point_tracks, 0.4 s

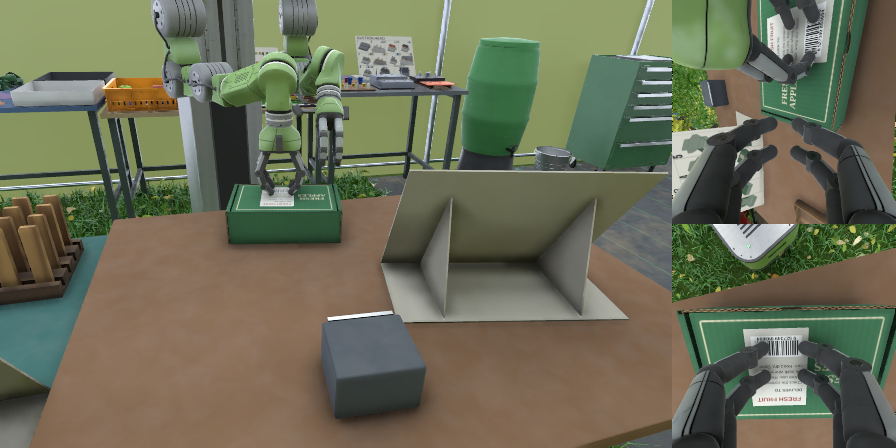R -130 -89 1020, -3 89 45, 100 -1 9, 31, tips 19 -23 147, 18 24 146, -18 24 147, -18 -24 147. L -13 -158 1032, 3 97 -22, -9 22 97, 15, tips 19 15 146, 18 -15 147, -18 -15 147, -18 16 146. Base. Camera 486, 3 -89 -45
0: (278.8, 136.2, 0.965)
1: (269.4, 185.8, 1.017)
2: (291.1, 185.7, 1.022)
3: (0.019, -0.023, 0.147)
4: (0.018, 0.024, 0.146)
5: (-0.018, 0.024, 0.147)
6: (-0.018, -0.024, 0.147)
10: (328.2, 111.6, 1.058)
11: (329.0, 160.0, 1.048)
12: (330.1, 154.6, 1.015)
13: (0.019, 0.015, 0.146)
14: (0.018, -0.015, 0.147)
15: (-0.018, -0.015, 0.147)
16: (-0.018, 0.016, 0.146)
base: (0.000, 0.000, 0.000)

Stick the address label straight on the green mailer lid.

0: (279.2, 138.0, 0.965)
1: (269.7, 187.5, 1.017)
2: (291.5, 187.4, 1.022)
3: (0.019, -0.024, 0.147)
10: (328.2, 111.7, 1.058)
11: (329.0, 160.1, 1.049)
12: (330.1, 154.7, 1.015)
14: (0.018, -0.016, 0.147)
